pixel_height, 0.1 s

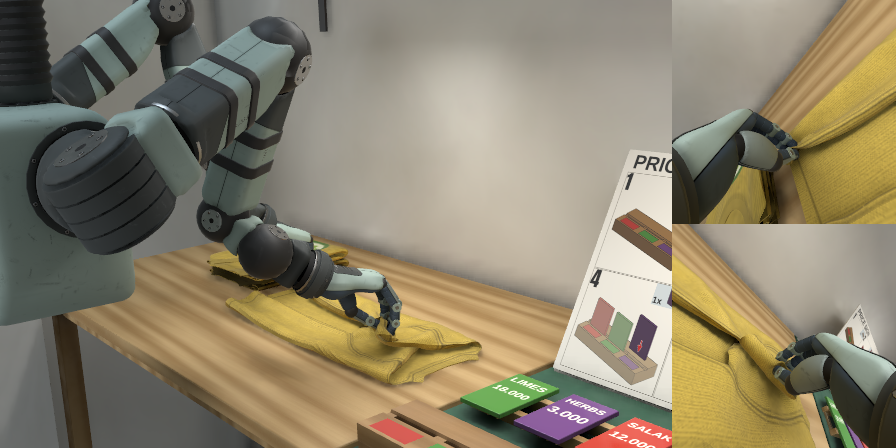R 35 429 1177, 33 94 11, 89 -35 28, 0, tips 15 42 100, 21 50 105, 3 48 104, -11 48 103. L -81 438 1454, 11 99 10, -76 15 -64, 0, tips 12 -33 104, 18 -44 105, 5 -44 106, -12 -45 103. Base. Camera 465, -1 23 97, 100 5 0

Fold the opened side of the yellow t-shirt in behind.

R376327036499498504532t497472505i497513500m500514501r500514499 L300279026499500500530t501517500i500481499m499483500r501482499
